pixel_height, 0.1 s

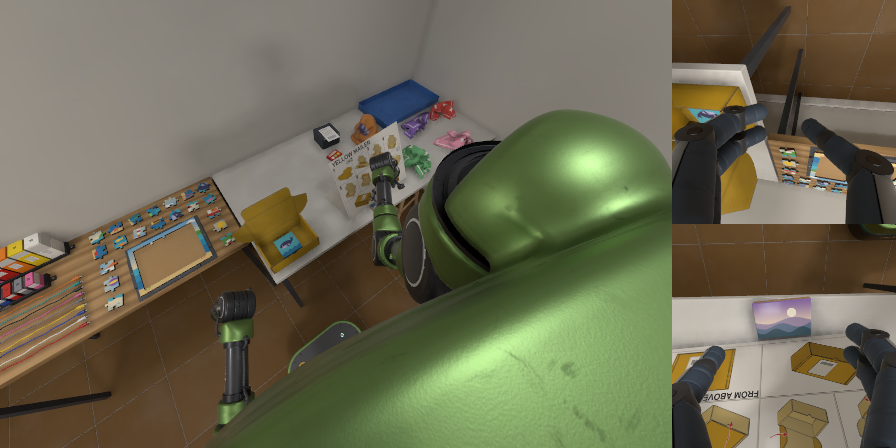R 221 830 651, 0 100 0, -76 0 -65, 112, tips 0 -65 145, 12 64 147, -12 64 147. L -325 806 174, -7 90 43, -88 15 -45, 32, tips 0 25 145, 12 -24 147, -12 -24 146. Base. Camera 949, 0 86 50, 100 0 0

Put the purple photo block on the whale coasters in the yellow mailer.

R382196086500500500494t500504501i500498500m500498500 L241297142500500500501t500500500i500500500m500500500 B500500500
